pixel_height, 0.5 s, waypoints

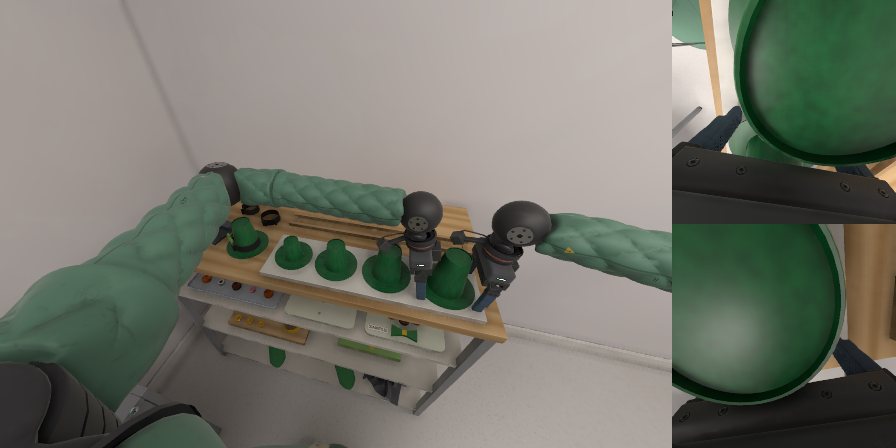R 343 484 331, -3 100 1, 25 0 97, 103. L 220 486 364, 21 97 -6, 25 1 97, 103. Base. Head 14 39. Camera 519, 0 64 77, 100 0 0

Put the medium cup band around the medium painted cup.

R475284046500500500500 L418273043500500500500 B500500500 E501500
